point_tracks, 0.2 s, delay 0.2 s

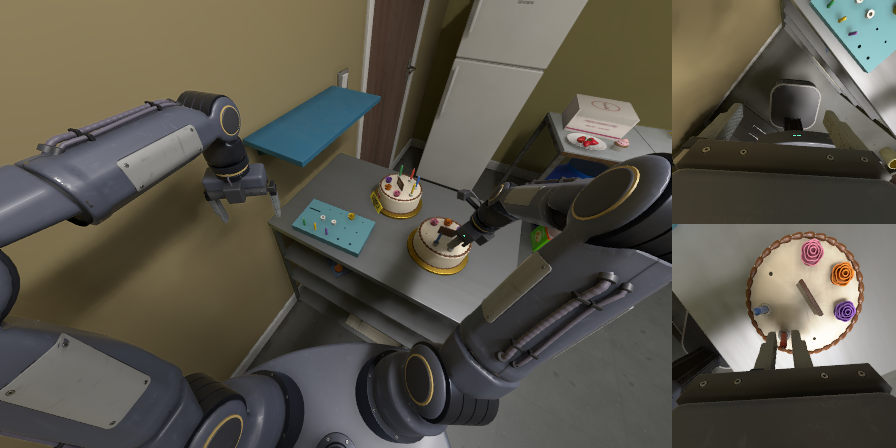R 369 59 696, -12 49 86, 83 -43 36, 19. L -197 -24 522, 0 64 77, 99 -10 9, 110. Base. Camera 695, 0 -64 -77
0: (479.8, 222.9, 0.593)
1: (449.7, 244.9, 0.689)
2: (457.7, 239.1, 0.703)
10: (232.2, 170.6, 0.430)
11: (278.6, 210.2, 0.527)
12: (221.4, 215.7, 0.516)
base: (0.000, 0.000, 0.000)

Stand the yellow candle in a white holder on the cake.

0: (486.6, 213.8, 0.566)
1: (454.3, 238.1, 0.662)
2: (462.5, 232.2, 0.676)
10: (232.1, 170.7, 0.430)
11: (278.6, 210.2, 0.527)
12: (221.5, 215.8, 0.516)
